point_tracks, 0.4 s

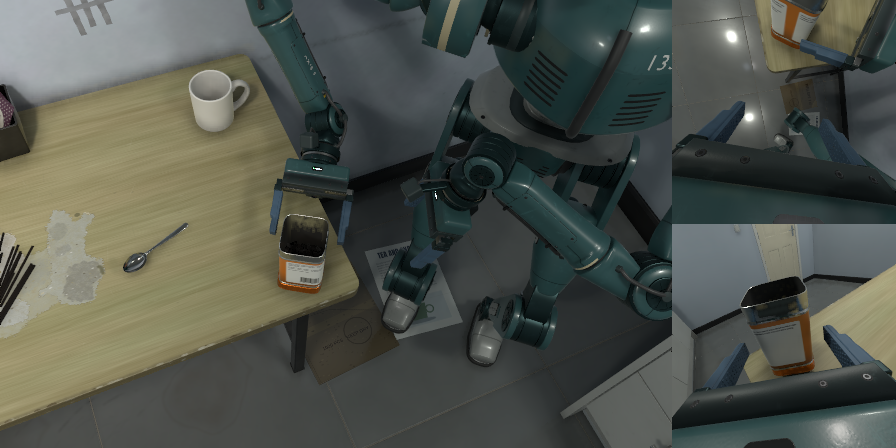R -48 14 1123, -15 95 -28, -99 -15 0, 104. L 130 11 1075, -39 47 79, -3 -87 50, 104. Camera 1054, 7 -50 -86
0: (317.4, 165.8, 1.157)
1: (342.6, 236.6, 1.123)
2: (270.2, 225.4, 1.123)
10: (454.1, 192.3, 0.980)
11: (411.5, 197.4, 1.105)
12: (418.5, 263.8, 1.044)

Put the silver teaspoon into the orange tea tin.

0: (320.9, 143.5, 1.158)
1: (346.2, 213.6, 1.123)
2: (273.8, 202.4, 1.123)
10: (454.1, 192.2, 0.980)
11: (411.6, 197.3, 1.105)
12: (418.5, 263.7, 1.044)
